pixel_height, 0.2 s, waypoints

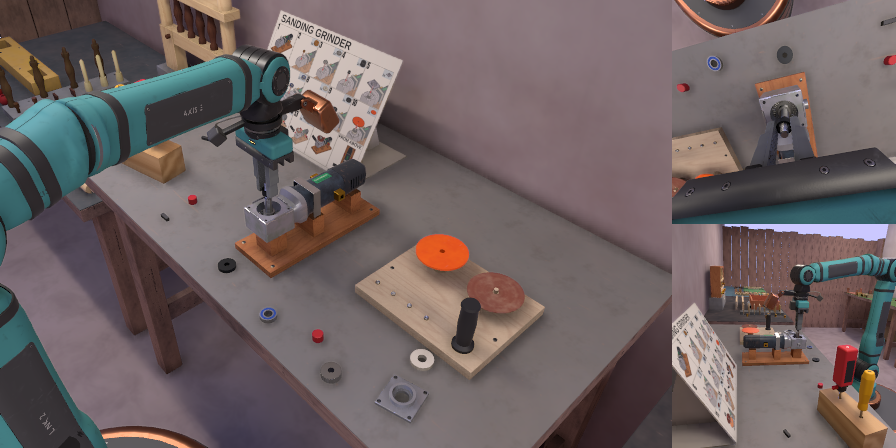R -126 648 911, -1 100 0, -67 0 74, 19. Base. Camera 810, 0 63 78, 100 0 0

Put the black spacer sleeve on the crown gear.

R267192148500500500490 B500500500
